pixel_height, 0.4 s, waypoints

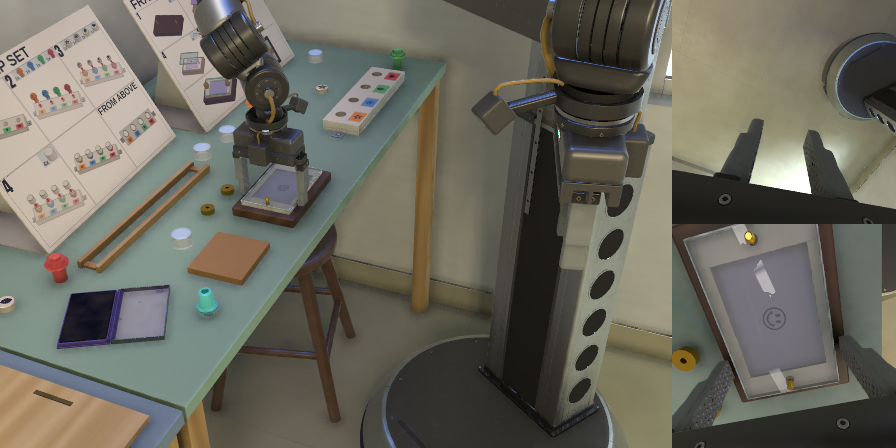R -129 746 1173, 0 100 0, 92 0 -38, 102. L 202 430 585, 0 100 0, 18 0 98, 40. Base. Camera 781, -1 57 82, 100 3 0

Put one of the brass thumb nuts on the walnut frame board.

R271175066500500500500 L571238351 B500500500
